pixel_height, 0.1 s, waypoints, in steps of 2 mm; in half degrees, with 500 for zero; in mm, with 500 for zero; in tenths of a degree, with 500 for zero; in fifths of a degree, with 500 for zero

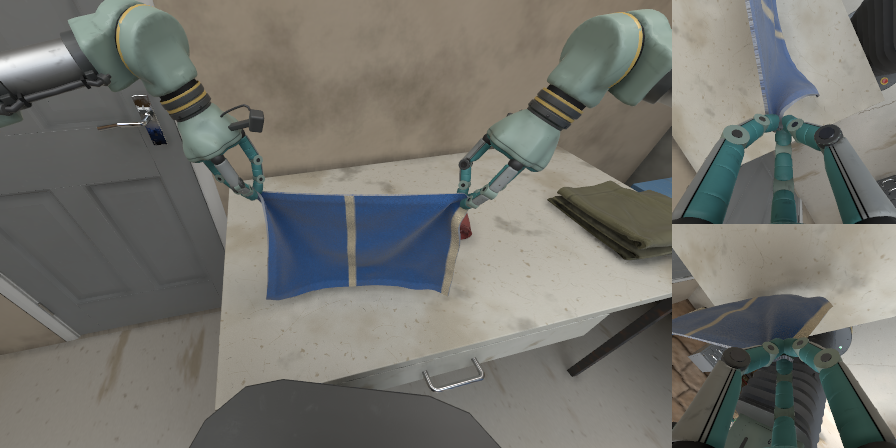R 223 292 389, -43 90 1, 63 30 -72, 0, tips 0 -6 147, 5 2 147, -10 6 148. L -149 292 407, 34 94 3, 23 -5 -97, 0, tips 0 4 147, 7 -8 149, -5 -3 148. Base. Head 6 42. Camera 1349, 0 67 74, 100 0 0

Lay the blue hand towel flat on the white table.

R465201523500500500540t500529480i467481469m535479468 L251195523500501501546t500470479i465524466m536521465 B500501500
